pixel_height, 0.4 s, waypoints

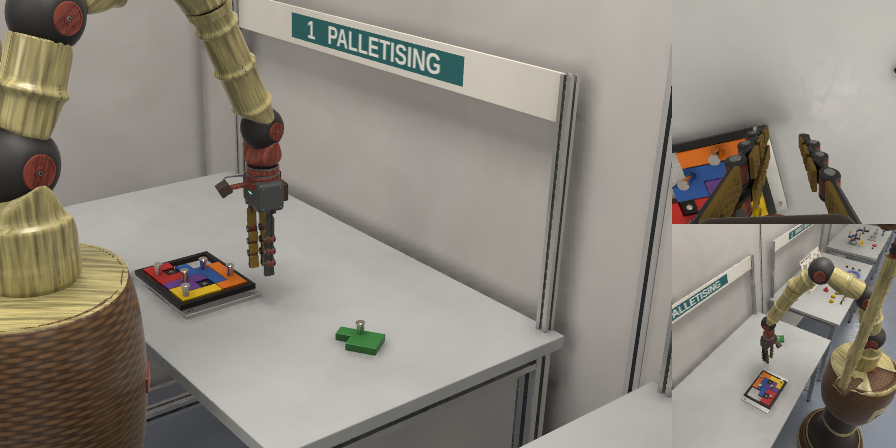R -137 793 1741, -1 100 1, 44 1 -90, 36. Base. Camera 888, 0 38 93, 100 -1 0

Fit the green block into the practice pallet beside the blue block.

R327283094500532499500 B500500500
